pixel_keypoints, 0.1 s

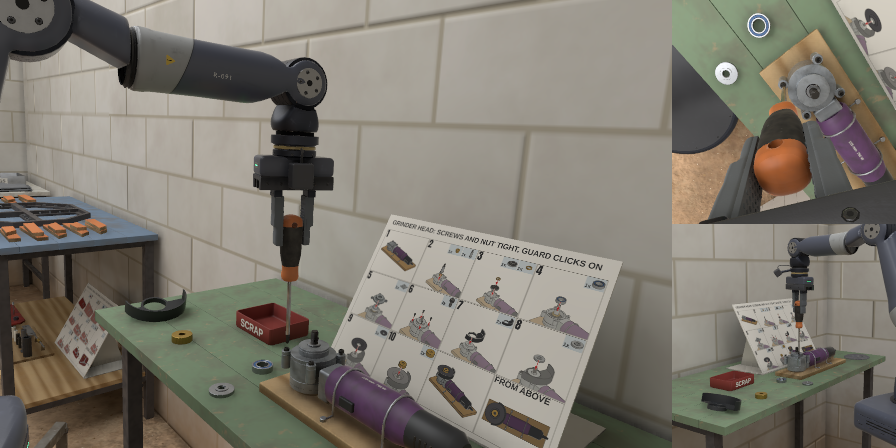R -67 19 767, -5 98 17, 92 -2 38, 31. Camera 411, 6 -98 -17

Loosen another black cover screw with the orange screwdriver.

R457400499448517513461519485
